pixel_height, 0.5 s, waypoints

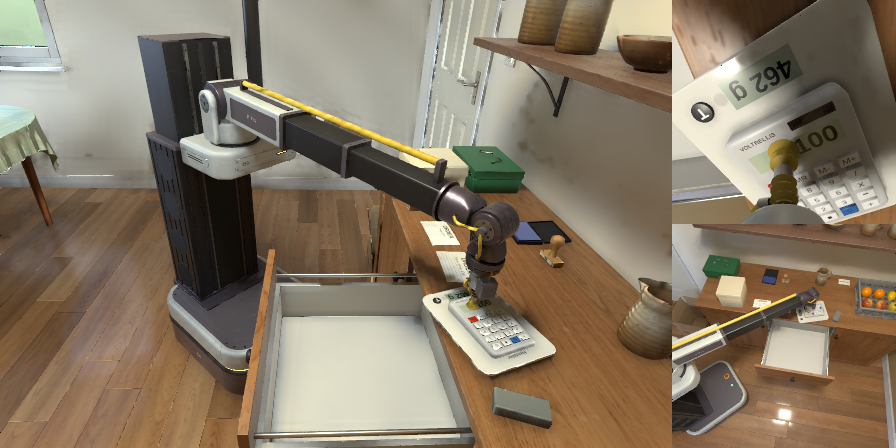R 293 545 626, 0 100 1, 99 0 10, 0. Camera 806, 2 50 87, 100 -3 0

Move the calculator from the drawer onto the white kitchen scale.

R471306257500500500540
